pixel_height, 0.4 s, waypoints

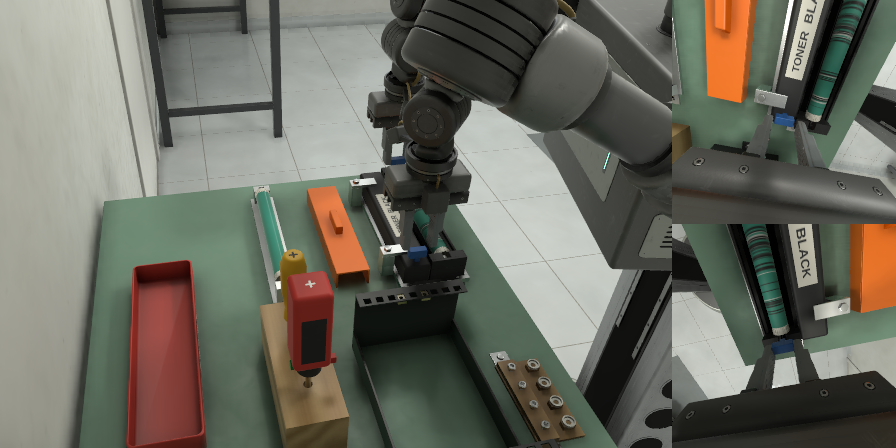R 129 577 970, 0 100 0, -97 0 -23, 27. L 141 568 718, 0 100 0, 97 0 23, 32. Base. Camera 646, 2 60 80, 100 -3 0

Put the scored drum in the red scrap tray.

R393139089500500500473 L425203082500500500500
